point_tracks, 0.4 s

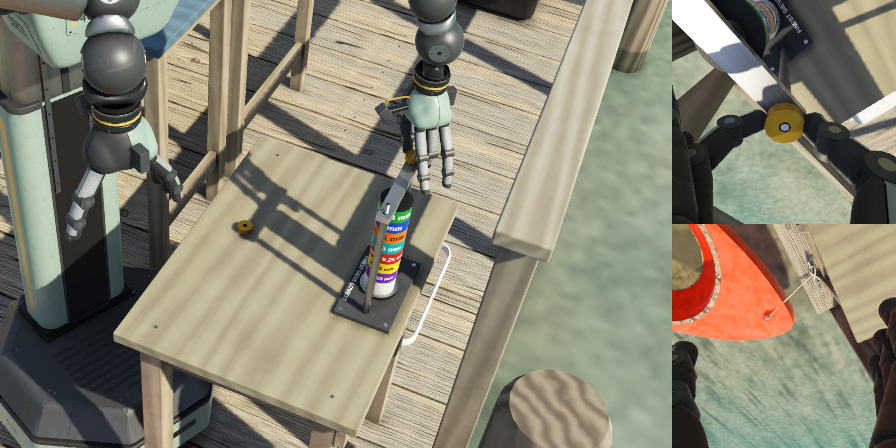R -286 -25 1276, -11 71 70, 72 -42 55, 126, tips 0 -75 145, 23 74 147, 0 74 147, -23 74 147. L 136 -121 1654, -11 71 70, -41 -67 62, 24, tips 0 22 144, 23 -85 143, 0 -19 146, -23 -78 145. Base. Camera 1334, 11 -71 -70
0: (117.2, 134.9, 1.192)
1: (73.7, 227.5, 1.235)
2: (165.8, 182.4, 1.316)
3: (0.000, -0.075, 0.145)
4: (0.023, 0.074, 0.147)
5: (0.000, 0.074, 0.147)
6: (-0.023, 0.074, 0.147)
10: (425.7, 97.6, 1.570)
11: (407.5, 145.3, 1.667)
12: (419.2, 161.0, 1.640)
13: (0.000, 0.022, 0.144)
14: (0.023, -0.085, 0.143)
15: (0.000, -0.019, 0.146)
16: (-0.023, -0.078, 0.145)
base: (0.000, 0.000, 0.000)

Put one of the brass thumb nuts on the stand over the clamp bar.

0: (117.3, 134.8, 1.192)
1: (73.9, 227.5, 1.235)
2: (166.0, 182.4, 1.316)
10: (425.1, 97.5, 1.571)
11: (415.7, 148.4, 1.664)
12: (410.5, 157.8, 1.644)
13: (0.000, 0.015, 0.142)
14: (0.023, -0.089, 0.140)
15: (0.000, -0.009, 0.143)
